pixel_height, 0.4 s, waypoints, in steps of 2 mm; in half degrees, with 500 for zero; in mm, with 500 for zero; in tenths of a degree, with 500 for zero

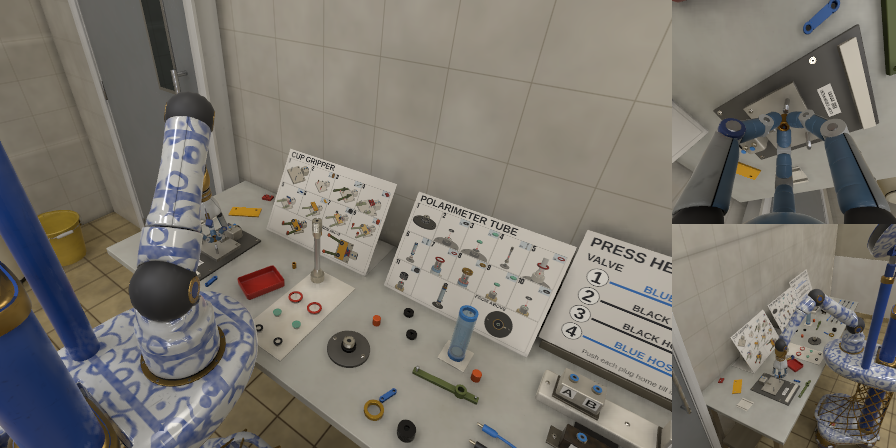R -367 743 998, 7 100 6, -99 6 13, 8, tips 0 -12 146, 10 6 146, -10 6 146. Base. Camera 1631, 1 57 82, 100 -2 0

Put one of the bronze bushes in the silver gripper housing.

R214239437499500500492t500513493i483491489m518489488 B500500500
